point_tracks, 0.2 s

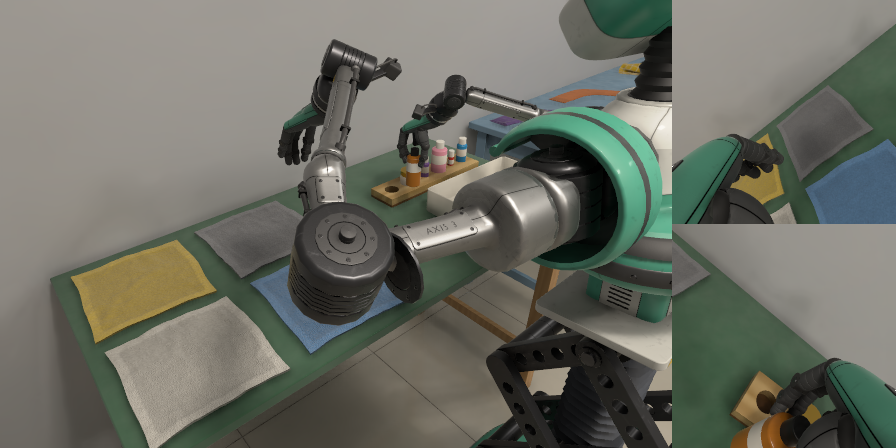R 203 -169 1270, 5 85 52, -64 -38 67, 31, tips 16 20 124, 24 66 125, 6 67 125, -10 42 56, -22 42 51. L -28 -102 856, 4 85 52, 62 39 -68, 96, tips 15 12 123, 21 -106 124, 4 -106 125, -13 -107 122, -28 -104 102. Base. Camera 694, -4 -85 -53
0: (414.1, 114.3, 1.208)
1: (419.7, 161.5, 1.253)
2: (405.1, 155.8, 1.288)
3: (0.016, 0.020, 0.124)
4: (0.024, 0.066, 0.125)
5: (0.006, 0.067, 0.125)
6: (-0.010, 0.042, 0.056)
7: (-0.022, 0.042, 0.051)
10: (315.4, 98.4, 0.793)
11: (339.7, 176.1, 0.817)
12: (300.7, 155.5, 0.896)
13: (0.015, 0.012, 0.123)
14: (0.021, -0.106, 0.124)
15: (0.004, -0.106, 0.125)
16: (-0.013, -0.107, 0.122)
17: (-0.028, -0.104, 0.102)
base: (0.000, 0.000, 0.000)

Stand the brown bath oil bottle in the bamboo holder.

0: (404.2, 109.3, 1.246)
1: (407.3, 154.5, 1.297)
2: (397.6, 150.5, 1.322)
3: (0.017, 0.039, 0.120)
4: (0.023, 0.058, 0.123)
5: (0.006, 0.057, 0.121)
6: (-0.011, 0.042, 0.056)
10: (315.4, 98.3, 0.793)
11: (339.8, 176.0, 0.816)
12: (300.7, 155.4, 0.896)
